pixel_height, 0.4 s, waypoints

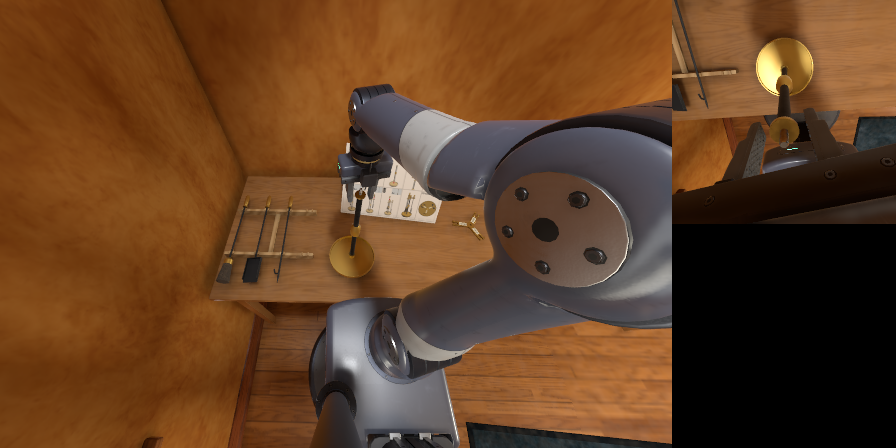R 62 440 370, 0 100 -1, 98 0 20, 43. Base. Head 0 57. Camera 835, 0 84 54, 100 0 0

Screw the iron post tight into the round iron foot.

R359194395500391500500 B500500500
